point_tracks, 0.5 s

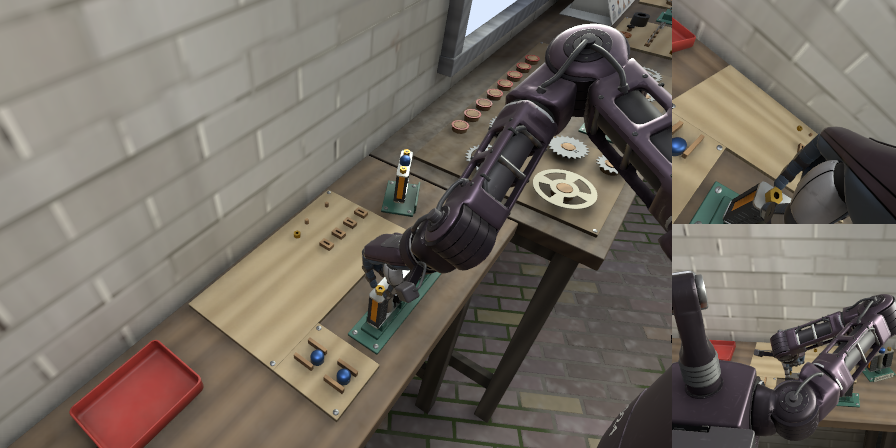R 67 95 704, 0 71 70, -68 -52 52, 8, tips 13 24 105, 13 52 106, 6 38 59, -9 35 52, -18 34 47. Base. Camera 1536, 1 -71 -70
0: (385.5, 229.9, 0.620)
1: (386.1, 291.1, 0.697)
2: (372.4, 280.2, 0.712)
3: (0.013, 0.024, 0.105)
4: (0.013, 0.052, 0.106)
5: (0.006, 0.038, 0.059)
6: (-0.009, 0.035, 0.052)
7: (-0.018, 0.034, 0.047)
base: (0.000, 0.000, 0.000)

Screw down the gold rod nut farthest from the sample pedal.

0: (385.6, 229.8, 0.620)
1: (384.2, 289.4, 0.699)
2: (374.5, 281.7, 0.710)
3: (0.008, 0.035, 0.104)
4: (0.021, 0.041, 0.104)
5: (0.006, 0.038, 0.058)
7: (-0.017, 0.034, 0.047)
